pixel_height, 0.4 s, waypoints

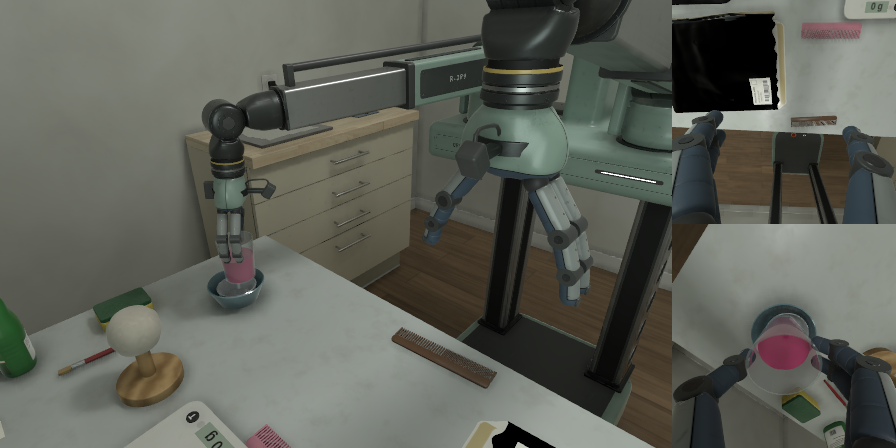R -215 386 707, -7 100 -1, 5 -1 -100, 61, tips 0 -40 145, 12 37 147, -12 38 147. L 148 216 353, 0 100 0, -68 0 73, 126, tips 0 75 145, 12 -74 147, -12 -74 147. Camera 509, -2 44 90, 100 5 0

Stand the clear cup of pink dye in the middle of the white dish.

R230247123500500500485t500514498i500489499m500488499 L495254293
